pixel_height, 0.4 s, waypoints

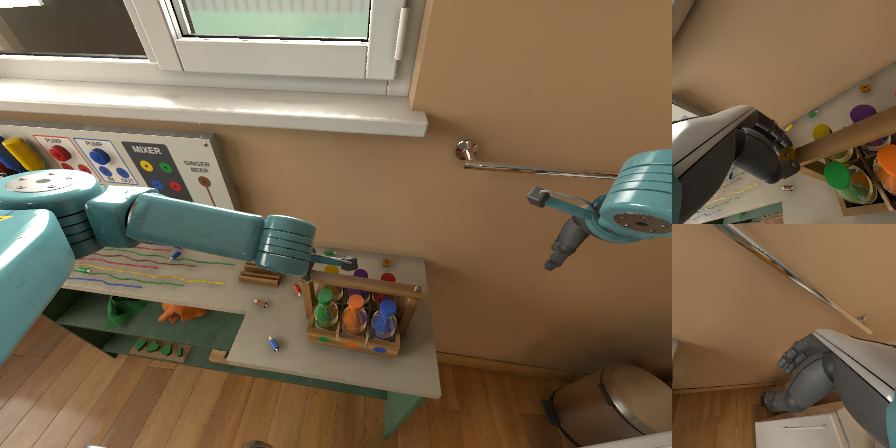R 392 350 289, 0 100 0, 74 0 67, 40, tips 15 20 124, 21 74 126, 4 74 125. L -63 440 325, 0 100 0, 13 0 -99, 18, tips 16 -31 124, 21 -64 125, 4 -63 125. Base. Camera 641, 0 69 73, 100 0 0

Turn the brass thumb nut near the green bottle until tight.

R556254291500500500501t500499500i500500500m500500500 L304269201499600500485t502473489i499517494m501509496 B500500500
